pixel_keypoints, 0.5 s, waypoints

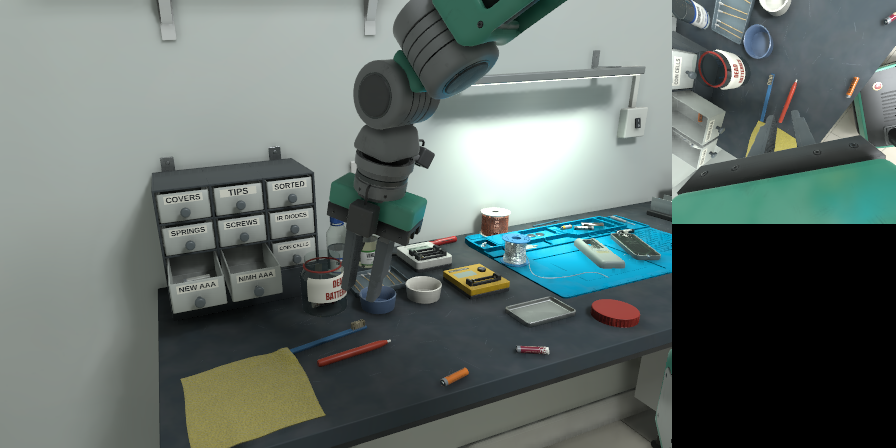R 35 83 649, -12 86 49, 85 34 -40, 27. Camera 407, -4 -95 -32

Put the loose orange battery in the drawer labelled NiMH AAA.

R626559499609673481636698450
